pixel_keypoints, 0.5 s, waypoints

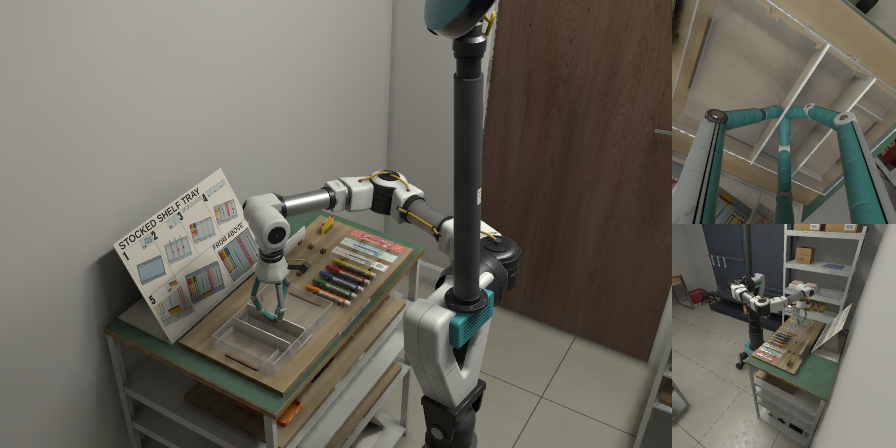R -157 239 2107, -1 80 61, -53 51 -68, 0, tips 0 -8 199, 4 4 199, -5 4 199. Base. Camera 1491, 0 -81 -59

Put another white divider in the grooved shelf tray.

R436585500441633501435643499t500497500i503502500m497502500 B500500500
